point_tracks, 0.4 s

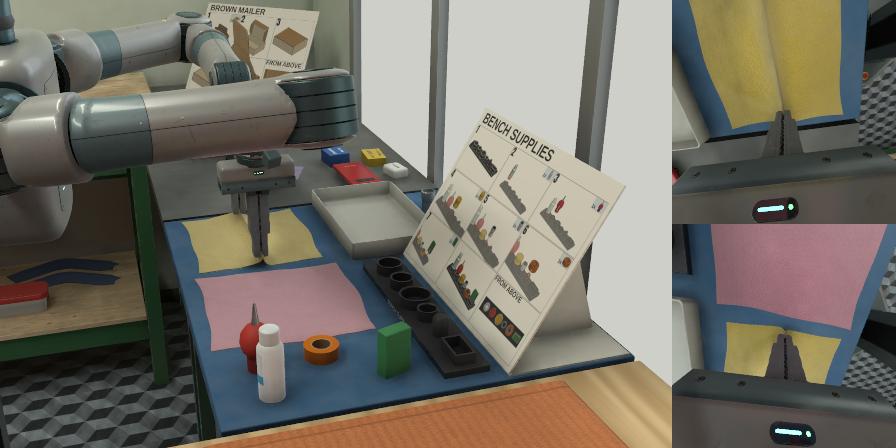R -136 44 1538, 1 92 38, -96 12 -25, 2. L -197 -35 1730, 2 92 38, -96 12 -25, 3. Base. Camera 656, -2 -92 -38
0: (255.7, 184.7, 1.492)
1: (265.1, 246.9, 1.541)
2: (253.0, 248.4, 1.535)
10: (234.1, 149.0, 1.684)
11: (232.2, 206.5, 1.727)
12: (243.2, 205.2, 1.733)
base: (0.000, 0.000, 0.000)

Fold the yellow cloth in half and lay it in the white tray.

0: (269.7, 132.4, 1.463)
1: (278.2, 197.4, 1.511)
2: (267.1, 198.7, 1.506)
10: (246.1, 102.2, 1.656)
11: (243.1, 161.9, 1.698)
12: (255.7, 160.6, 1.705)
